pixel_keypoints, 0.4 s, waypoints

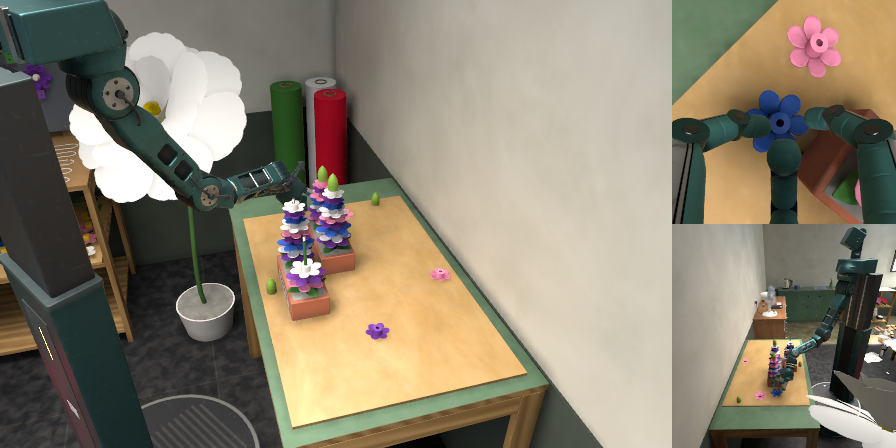R -85 -36 1735, 47 57 68, 48 47 -73, 32, tips 0 -22 144, 26 15 153, 19 -11 99. Base. Camera 1731, -1 -84 -55

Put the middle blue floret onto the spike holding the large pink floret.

R453463511468490512478503508t500500500i501500500m500500500 B500500500
